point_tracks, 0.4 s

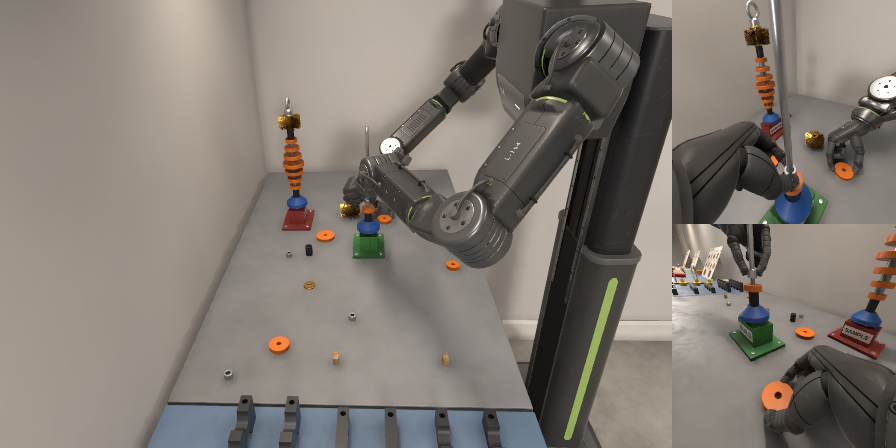R 133 -19 1344, 30 95 -5, -89 26 -37, 22, tips 13 15 104, 12 62 105, 6 37 59, -8 34 53, -18 33 48. L 76 -60 1163, 35 46 81, 83 24 -50, 3, tips 13 -28 104, 14 -50 105, 6 -38 53, -9 -36 47, -18 -35 43. Base. Camera 663, -4 -87 -49
0: (369.7, 175.6, 1.350)
1: (388.8, 214.3, 1.352)
2: (376.0, 218.0, 1.336)
3: (0.013, 0.015, 0.104)
4: (0.012, 0.062, 0.105)
5: (0.006, 0.037, 0.059)
6: (-0.008, 0.034, 0.053)
7: (-0.018, 0.033, 0.048)
10: (350.3, 171.3, 1.066)
11: (370.5, 199.5, 1.157)
12: (362.1, 197.4, 1.169)
13: (0.013, -0.028, 0.104)
14: (0.014, -0.050, 0.105)
15: (0.006, -0.038, 0.053)
16: (-0.009, -0.036, 0.047)
17: (-0.018, -0.035, 0.043)
base: (0.000, 0.000, 0.000)

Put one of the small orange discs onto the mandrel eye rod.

0: (369.7, 175.6, 1.350)
1: (386.5, 214.9, 1.349)
2: (378.3, 217.4, 1.339)
3: (0.014, 0.027, 0.102)
4: (0.014, 0.050, 0.103)
5: (0.006, 0.037, 0.055)
6: (-0.008, 0.034, 0.049)
7: (-0.018, 0.034, 0.044)
10: (350.7, 175.5, 1.071)
11: (370.0, 203.2, 1.163)
12: (362.8, 201.4, 1.173)
13: (0.015, -0.039, 0.101)
14: (0.015, -0.039, 0.101)
16: (-0.009, -0.036, 0.046)
